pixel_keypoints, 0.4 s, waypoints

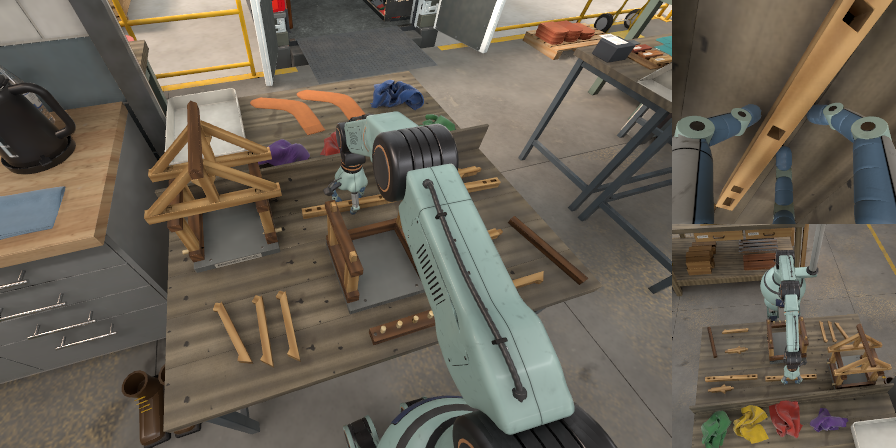R 44 -68 970, 1 60 80, -24 -77 59, 52, tips 0 -34 147, 29 17 146, -29 17 146. Base. Head -17 53. Camera 1526, 0 -61 -80

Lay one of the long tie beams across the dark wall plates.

R514425499515475506511457493t500512500i491494500m510494500 B500500500
